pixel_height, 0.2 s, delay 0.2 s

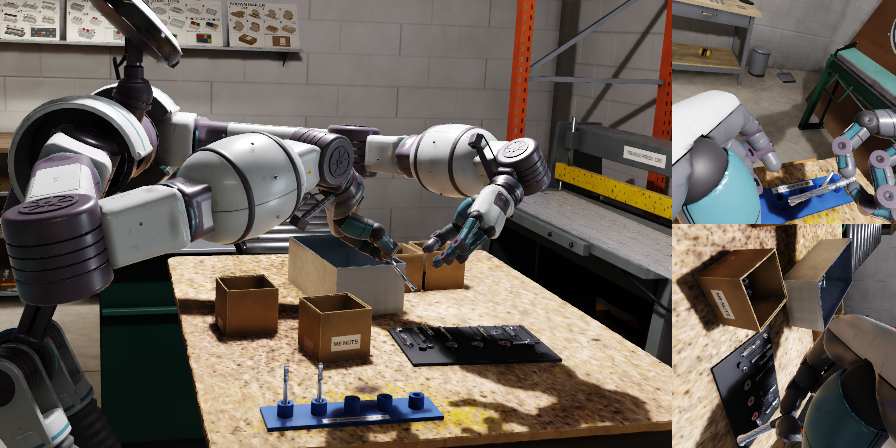R 109 377 1470, 78 62 7, -28 25 93, 0, tips 24 46 132, 27 68 135, 9 55 79. L 185 373 1489, -74 68 -4, -9 -4 100, 41, tips 21 -16 147, 22 -100 148, 8 -54 93. Base. Camera 615, 1 21 98, 100 -4 0

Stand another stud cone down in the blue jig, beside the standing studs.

R376287200506507545501t501507497i501493497m500500500 L453261213512451477501t500500500i500500500m500500500 B500500500
